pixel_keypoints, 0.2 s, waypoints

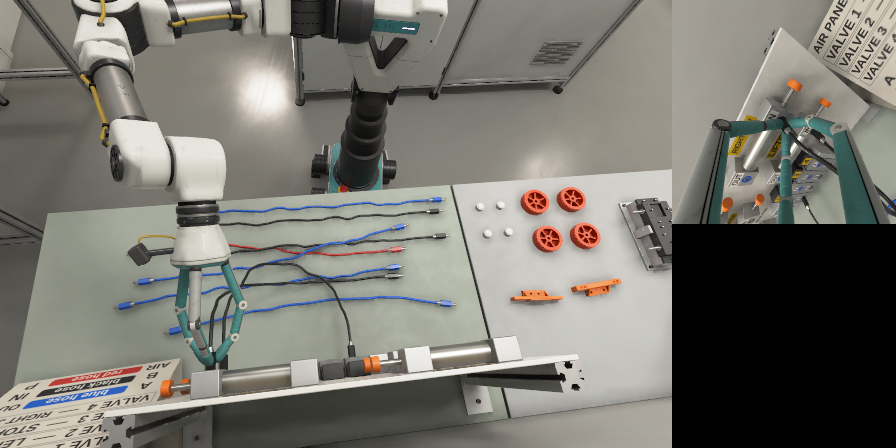R -190 203 550, 5 100 7, -9 -7 99, 7, tips 0 -8 194, 8 8 198, -7 9 198. Base. Camera 904, 6 -37 -93

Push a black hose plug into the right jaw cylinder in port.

R369583506368716459380684545t500526488i455471471m543470472 B500500500
